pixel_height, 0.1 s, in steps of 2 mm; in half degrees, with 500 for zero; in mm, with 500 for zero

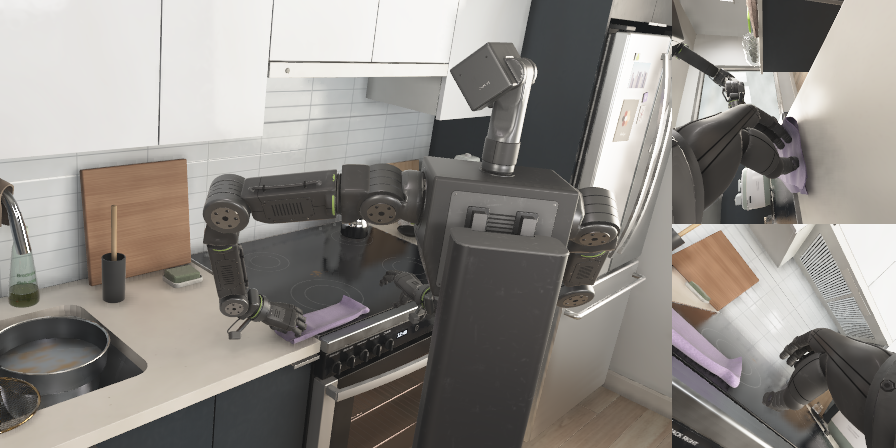R 226 742 1605, -39 68 62, -50 -72 48, 50, tips 13 8 104, 18 70 105, 3 70 105, -10 71 102, -23 73 92. L -23 814 1475, 27 69 67, -96 11 27, 20, tips 12 -23 104, 18 -55 105, 3 -56 105, -11 -56 102, -23 -57 92. Camera 1739, 4 33 94, 99 -11 0

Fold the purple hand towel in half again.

R388293498t500501500i500500500m500500500r500500500l500500500 L289332462500500500499t501500500i500500500r500500500l500500500
